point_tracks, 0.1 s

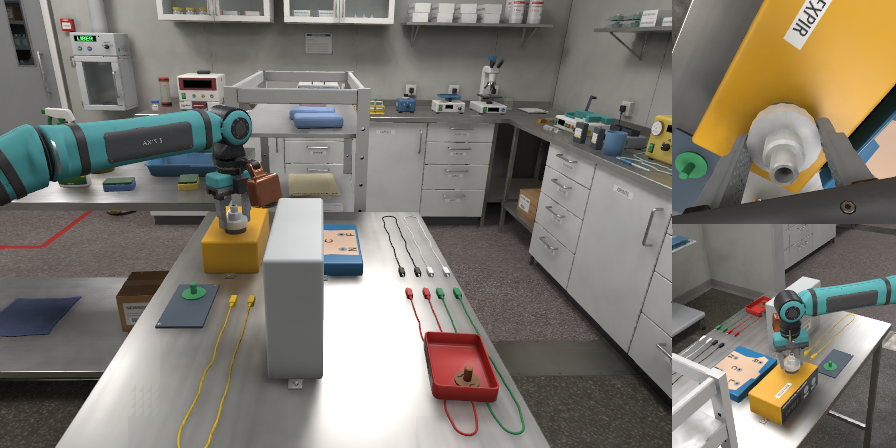R -242 -10 1083, -1 93 38, 67 -27 69, 57. Base. Camera 1398, 2 -93 -38
0: (230.3, 170.2, 1.038)
1: (220.4, 223.2, 1.057)
2: (246.8, 214.7, 1.109)
base: (0.000, 0.000, 0.000)

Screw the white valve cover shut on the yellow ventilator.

0: (229.8, 170.2, 1.037)
1: (219.2, 220.1, 1.075)
2: (248.0, 217.6, 1.091)
